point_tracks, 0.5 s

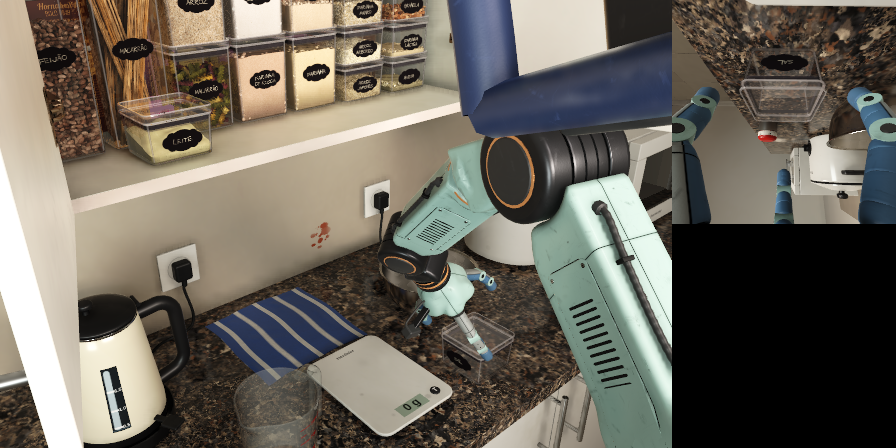R 231 164 1048, 50 54 68, -24 -66 71, 136, tips 0 -78 146, 67 39 147, -63 36 148. Camera 719, -2 -90 -43
0: (440.0, 284.3, 0.966)
1: (484.8, 352.6, 0.992)
2: (449.1, 283.9, 1.103)
3: (0.000, -0.078, 0.146)
4: (0.067, 0.039, 0.147)
5: (-0.063, 0.036, 0.148)

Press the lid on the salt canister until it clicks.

0: (405.0, 287.1, 0.912)
1: (463.3, 350.1, 0.943)
2: (424.5, 272.9, 1.047)
3: (0.000, -0.078, 0.147)
4: (0.068, 0.039, 0.147)
5: (-0.067, 0.039, 0.147)
